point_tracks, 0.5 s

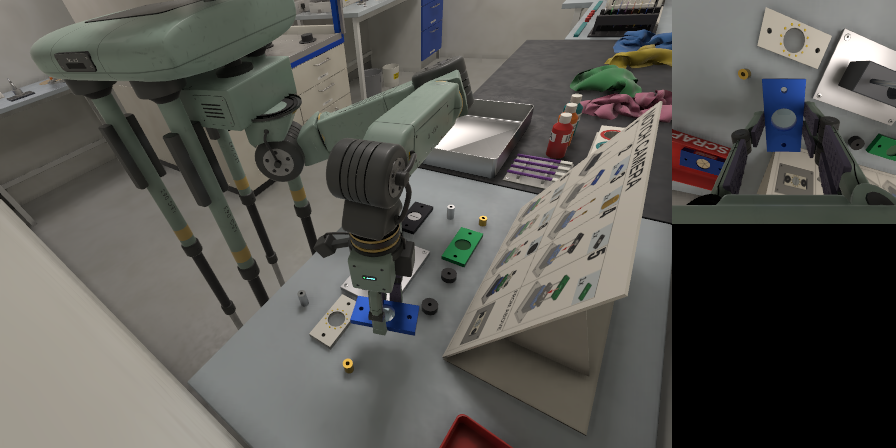R 74 130 521, 16 76 63, 31 -65 69, 47. Base. Camera 532, -16 -75 -64
0: (376.2, 253.0, 0.445)
1: (377.9, 326.3, 0.497)
2: (387.2, 290.4, 0.544)
base: (0.000, 0.000, 0.000)

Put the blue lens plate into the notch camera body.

0: (371.8, 153.9, 0.441)
1: (387.5, 234.1, 0.497)
2: (370.3, 212.6, 0.540)
